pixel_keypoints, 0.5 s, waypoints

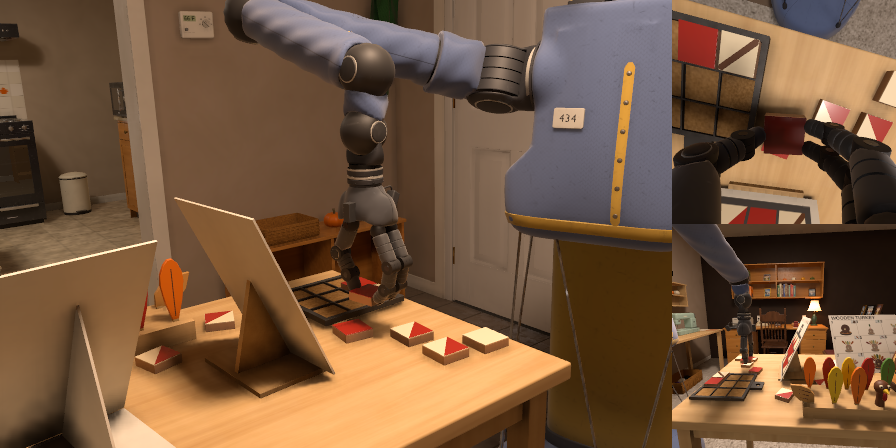R 57 106 1072, 5 97 22, 72 12 -69, 46, tips 0 -34 176, 15 34 178, -15 34 178. Camera 435, -4 -97 -23

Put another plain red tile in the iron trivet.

R515490578509579573526588580t500524493i500480495m500480495
